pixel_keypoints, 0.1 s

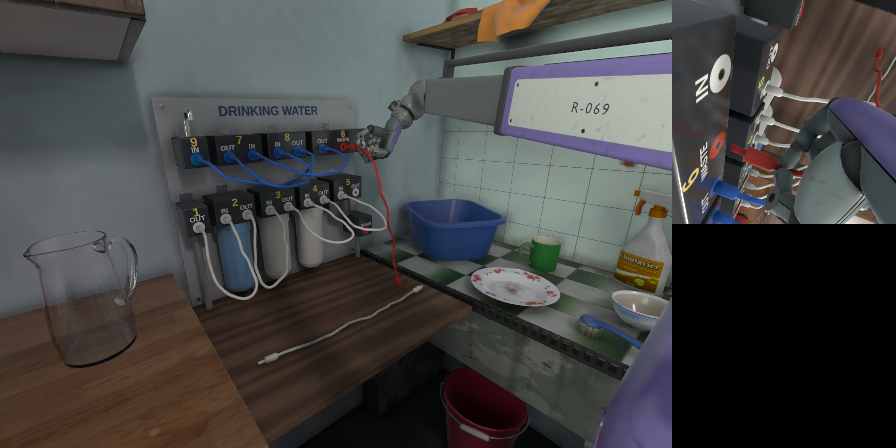R 52 -207 857, -97 19 -17, 13 94 32, 0, tips 18 39 104, 19 55 103, 7 33 70, -8 28 64, -17 31 56. Base. Camera 462, -3 -95 -31

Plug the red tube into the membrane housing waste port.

R559376500t503523482i506479480m500500501r500500499l501500501 B500500500
